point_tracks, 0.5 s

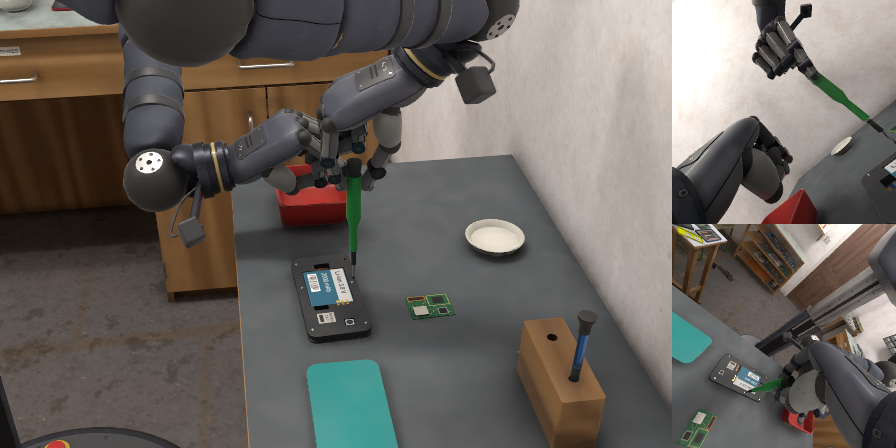R 19 -46 908, -4 75 66, -100 2 -9, 3, tips 16 34 124, 16 59 125, 6 45 63, -10 43 56, -22 42 50. L 12 -63 1042, 84 26 48, -51 71 50, 0, tips 21 -44 80, 18 -48 125, 6 -43 74, -10 -40 67, -22 -39 60. Base. Camera 1489, -1 -83 -56
0: (360.4, 79.1, 0.829)
1: (364.1, 178.2, 0.909)
2: (342.3, 178.6, 0.907)
3: (0.016, 0.034, 0.124)
4: (0.016, 0.059, 0.125)
5: (0.006, 0.045, 0.063)
6: (-0.010, 0.043, 0.056)
7: (-0.022, 0.042, 0.050)
10: (255.6, 138.9, 0.984)
11: (340.4, 176.4, 1.047)
12: (349.1, 164.0, 1.037)
13: (0.021, -0.044, 0.080)
14: (0.018, -0.048, 0.125)
15: (0.006, -0.043, 0.074)
16: (-0.010, -0.040, 0.067)
17: (-0.022, -0.039, 0.060)
base: (0.000, 0.000, 0.000)

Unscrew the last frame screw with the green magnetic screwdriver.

0: (341.0, 78.8, 0.829)
1: (358.3, 183.0, 0.900)
2: (345.6, 174.9, 0.913)
3: (0.018, 0.052, 0.118)
4: (0.019, 0.041, 0.118)
6: (-0.011, 0.042, 0.056)
10: (255.2, 138.9, 0.984)
11: (340.1, 176.4, 1.047)
12: (348.7, 164.0, 1.037)
14: (0.017, -0.048, 0.124)
15: (0.006, -0.043, 0.075)
